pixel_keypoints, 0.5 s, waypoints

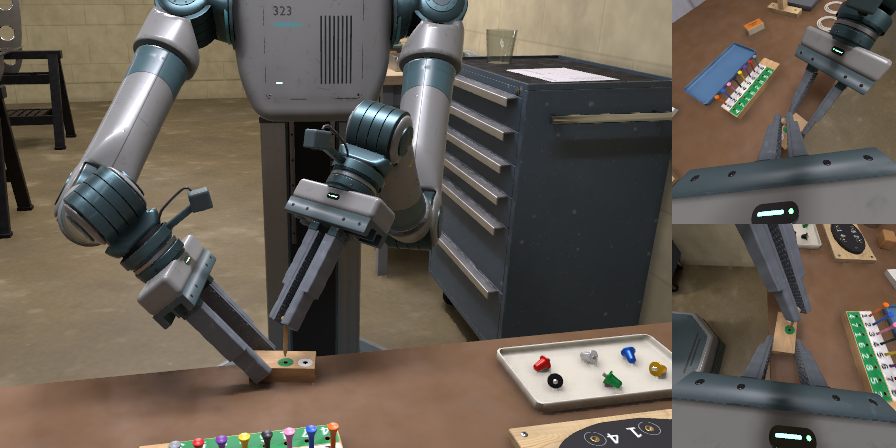R -93 166 792, 64 72 26, -1 35 -94, 39. L -58 109 764, -44 87 -22, -76 -23 61, 10. Camera 453, 0 -94 -35

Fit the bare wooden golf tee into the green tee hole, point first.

R356598500427683494422716506 L495513505445640502457648509
